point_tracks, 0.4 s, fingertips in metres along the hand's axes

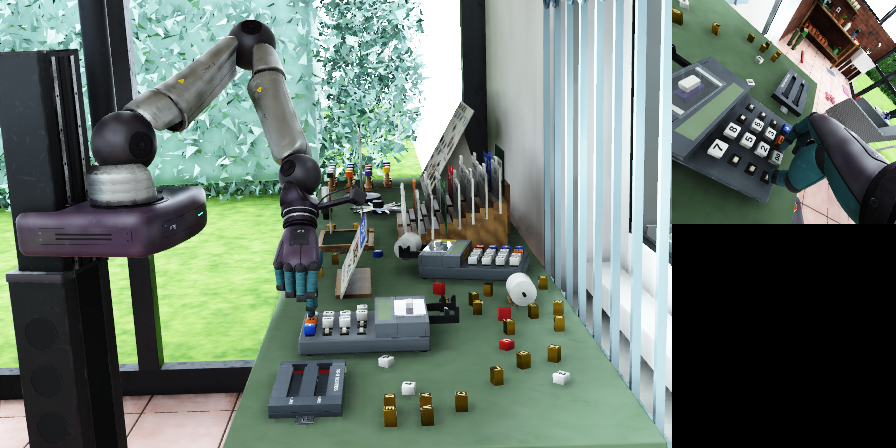R -42 140 1507, 6 98 21, -5 21 -98, 22, tips 16 17 125, 16 64 124, 6 44 74, -10 40 66, -22 39 59. Base. Camera 501, -5 -98 -21
0: (305.6, 236.9, 1.482)
1: (311.1, 302.3, 1.527)
2: (309.3, 309.9, 1.486)
3 thumb: (0.016, 0.017, 0.125)
4 index: (0.016, 0.064, 0.124)
5 middle: (0.006, 0.044, 0.074)
6 ring: (-0.010, 0.040, 0.066)
7 little: (-0.022, 0.039, 0.059)
base: (0.000, 0.000, 0.000)

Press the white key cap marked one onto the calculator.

0: (307.2, 210.8, 1.480)
1: (312.2, 276.7, 1.528)
2: (310.6, 284.5, 1.480)
3 thumb: (0.015, 0.018, 0.124)
4 index: (0.014, 0.077, 0.125)
6 ring: (-0.010, 0.040, 0.067)
7 little: (-0.021, 0.039, 0.060)
